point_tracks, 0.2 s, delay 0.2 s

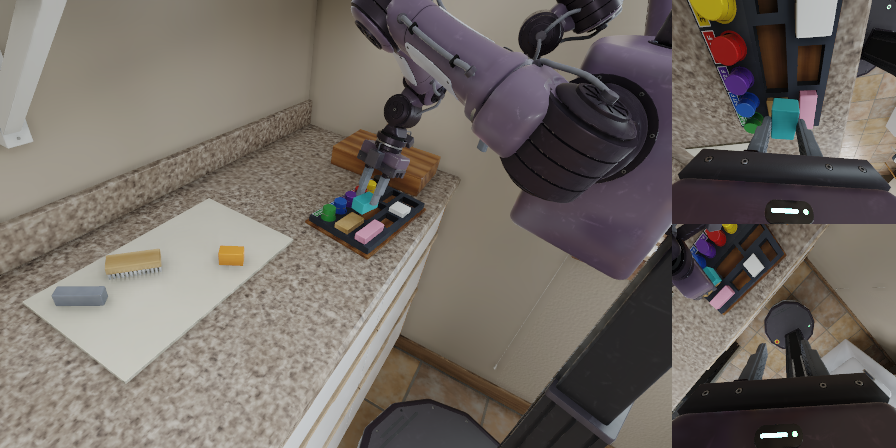R 324 -162 779, -13 80 59, 94 -9 32, 48. L 76 -67 918, -34 86 38, 68 50 -53, 35. Base. Camera 577, 13 -80 -59
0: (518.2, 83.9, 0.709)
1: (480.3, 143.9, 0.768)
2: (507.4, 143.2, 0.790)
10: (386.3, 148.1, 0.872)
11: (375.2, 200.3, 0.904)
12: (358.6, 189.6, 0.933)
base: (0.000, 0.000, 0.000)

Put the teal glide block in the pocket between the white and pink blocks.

0: (518.5, 84.1, 0.709)
1: (480.6, 144.0, 0.769)
2: (507.6, 143.3, 0.791)
10: (409.3, 156.7, 0.910)
11: (394.9, 204.0, 0.949)
12: (387.8, 200.4, 0.958)
